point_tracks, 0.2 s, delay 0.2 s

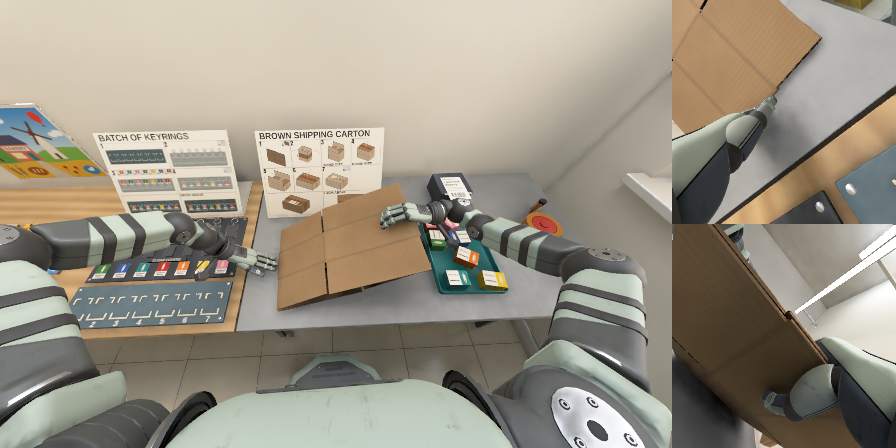R 142 11 616, -79 44 43, -60 -41 -69, 22, tips 13 23 104, 18 57 105, 3 59 105, -11 57 102. L -281 149 705, -24 62 74, -95 0 -31, 26, tips 46 -87 62, 22 -121 81, 3 -131 83, -15 -121 82. Base. Head -4 54. Camera 668, 0 -59 -81
0: (429.2, 206.4, 0.564)
1: (390.1, 229.8, 0.631)
2: (383.3, 223.7, 0.602)
3: (0.013, 0.023, 0.104)
4: (0.018, 0.057, 0.105)
5: (0.003, 0.059, 0.105)
6: (-0.011, 0.057, 0.102)
10: (243.5, 250.2, 0.616)
11: (237.9, 271.0, 0.698)
12: (253.7, 270.0, 0.712)
13: (0.046, -0.087, 0.062)
14: (0.022, -0.121, 0.081)
15: (0.003, -0.131, 0.083)
16: (-0.015, -0.121, 0.082)
base: (0.000, 0.000, 0.000)
head: (-0.069, 0.935)

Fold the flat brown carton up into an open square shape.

0: (425.9, 207.6, 0.567)
1: (387.8, 231.1, 0.635)
2: (380.4, 224.8, 0.604)
3: (0.013, 0.022, 0.103)
4: (0.018, 0.060, 0.104)
5: (0.003, 0.062, 0.104)
6: (-0.011, 0.059, 0.102)
10: (243.9, 250.2, 0.615)
11: (238.0, 271.0, 0.697)
12: (254.5, 270.0, 0.712)
14: (0.022, -0.121, 0.082)
15: (0.006, -0.134, 0.075)
